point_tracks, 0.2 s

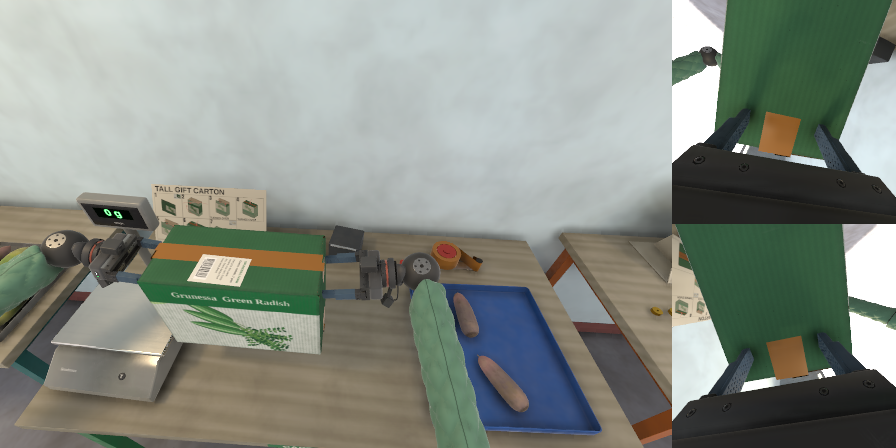R -16 122 711, -99 6 12, -5 67 -74, 91. L -428 93 730, 98 17 9, 4 -66 75, 91. Base. Camera 915, 2 -74 -68
0: (379.7, 272.6, 0.697)
1: (329.6, 257.1, 0.752)
2: (326.6, 294.9, 0.670)
10: (105.0, 253.8, 0.719)
11: (167.8, 245.3, 0.771)
12: (145.6, 280.2, 0.689)
base: (0.000, 0.000, 0.000)

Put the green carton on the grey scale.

0: (348.8, 268.6, 0.690)
1: (301.2, 252.3, 0.747)
2: (293.5, 289.5, 0.666)
10: (84.5, 249.0, 0.713)
11: (148.9, 241.1, 0.762)
12: (123.1, 276.1, 0.681)
